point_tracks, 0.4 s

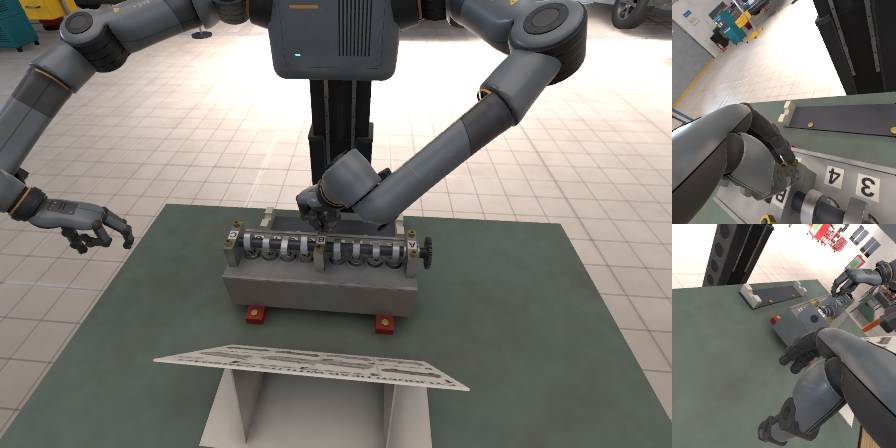R -494 41 716, 2 73 69, 97 -18 17, 72, tips 17 2 124, 28 91 125, 6 91 125, -13 40 67. L -28 1 737, 2 72 70, 65 52 -56, 4, tips 19 -36 123, 24 -55 123, 6 -57 124, -13 -40 60. Base. Camera 704, -2 -72 -69
0: (72.4, 198.8, 0.634)
1: (79.7, 246.6, 0.708)
2: (126.6, 238.3, 0.724)
3: (0.017, 0.002, 0.124)
4: (0.028, 0.091, 0.125)
5: (0.006, 0.091, 0.125)
6: (-0.013, 0.040, 0.067)
10: (319.4, 179.5, 0.654)
11: (325.9, 226.5, 0.731)
12: (319.1, 220.9, 0.744)
13: (0.019, -0.036, 0.123)
14: (0.024, -0.055, 0.123)
15: (0.006, -0.057, 0.124)
16: (-0.013, -0.040, 0.060)
base: (0.000, 0.000, 0.000)

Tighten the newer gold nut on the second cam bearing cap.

0: (72.1, 199.3, 0.634)
1: (79.7, 247.0, 0.709)
2: (126.4, 238.7, 0.724)
3: (0.017, 0.003, 0.124)
6: (-0.013, 0.040, 0.066)
10: (317.2, 179.9, 0.652)
11: (319.6, 227.4, 0.728)
12: (321.2, 221.1, 0.742)
13: (0.015, -0.044, 0.120)
14: (0.024, -0.054, 0.122)
15: (0.006, -0.052, 0.122)
16: (-0.013, -0.041, 0.058)
base: (0.000, 0.000, -0.001)
